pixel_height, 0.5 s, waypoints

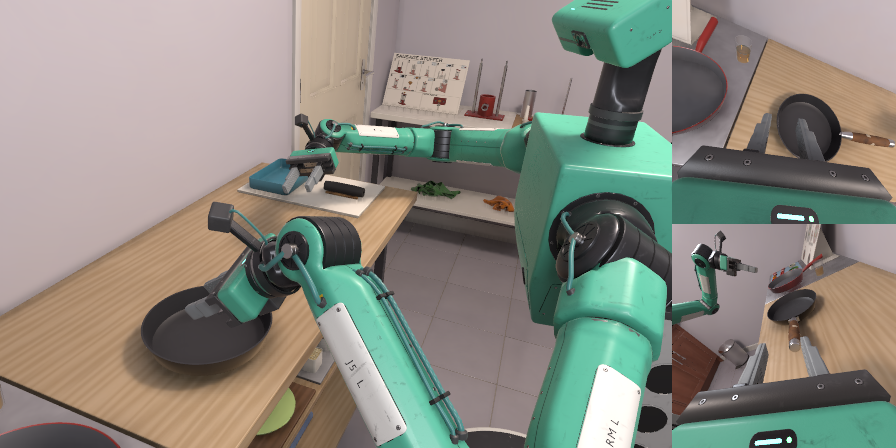R -65 429 1040, -29 28 -92, -90 25 36, 46. L -154 390 547, -71 60 37, 33 -19 93, 35. Base. Camera 588, 2 45 89, 100 -5 0

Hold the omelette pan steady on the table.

R290209110486518475500 L179344095502514471495 B500500500
